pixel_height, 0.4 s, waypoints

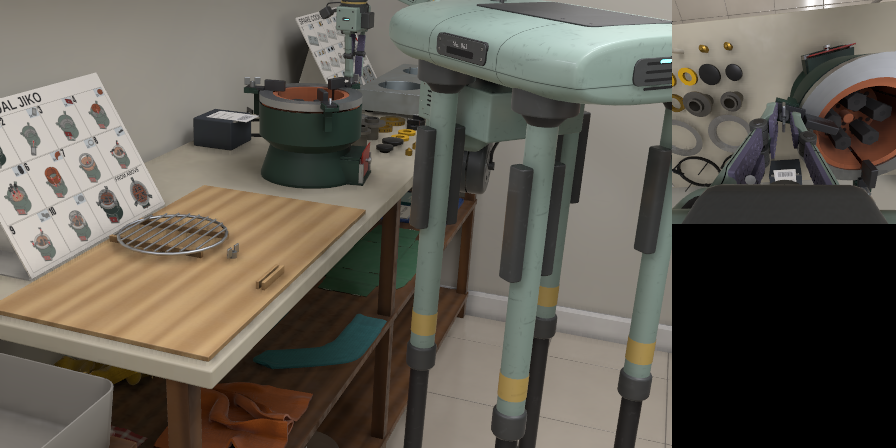R 49 374 2076, 0 100 0, -44 0 -90, 16. Base. Camera 606, 1 35 94, 100 -3 0

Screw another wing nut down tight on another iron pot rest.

R351066236500500500504
